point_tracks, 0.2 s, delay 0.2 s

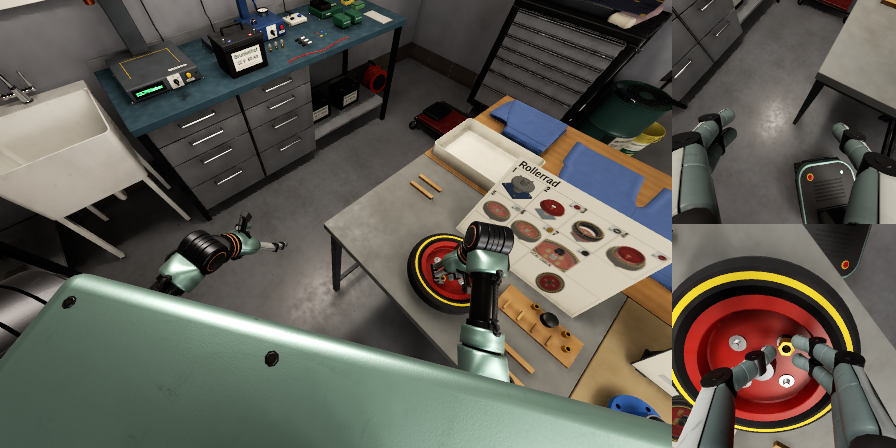R 319 153 721, 0 51 86, -100 -4 2, 16, tips 0 -17 146, 12 16 147, -12 16 146. L -211 39 730, 25 -8 97, 92 34 -21, 107, tips 0 63 145, 12 -61 147, -12 -62 147. Base. Camera 797, 0 -51 -86
0: (462.8, 259.7, 0.618)
1: (450.8, 275.9, 0.721)
2: (438.3, 275.3, 0.721)
3: (0.000, -0.017, 0.146)
4: (0.012, 0.016, 0.147)
5: (-0.012, 0.016, 0.146)
10: (238.1, 242.4, 0.614)
11: (282.3, 243.8, 0.717)
12: (245.4, 228.7, 0.743)
13: (0.000, 0.063, 0.145)
14: (0.012, -0.061, 0.147)
15: (-0.012, -0.062, 0.147)
base: (0.000, 0.000, 0.000)

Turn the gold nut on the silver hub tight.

0: (461.2, 259.7, 0.624)
1: (446.3, 271.2, 0.734)
2: (440.4, 280.1, 0.720)
4: (0.012, 0.015, 0.147)
10: (238.1, 242.3, 0.614)
11: (282.3, 243.8, 0.717)
12: (245.4, 228.7, 0.743)
15: (-0.012, -0.062, 0.146)
